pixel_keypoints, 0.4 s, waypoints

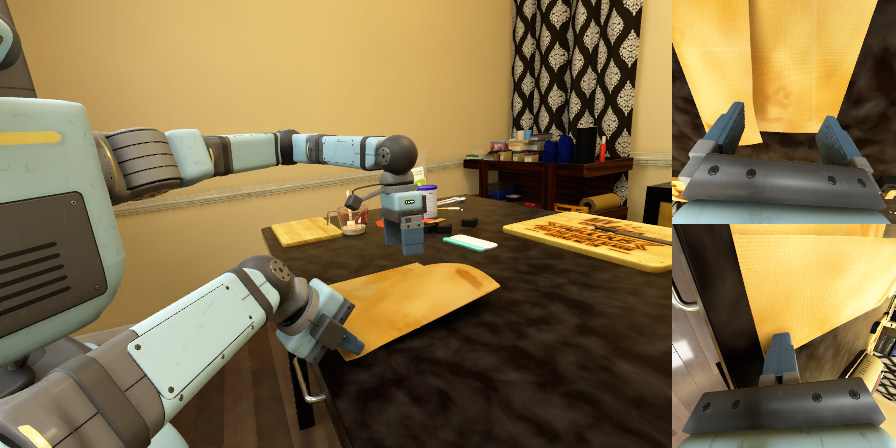R 21 175 504, 66 57 49, 57 -81 17, 0. L 134 38 677, 10 98 16, -18 -14 97, 88. Camera 310, -10 -96 -24

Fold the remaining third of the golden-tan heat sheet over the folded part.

R458627505511690503519673503 L541459557535535551558552576
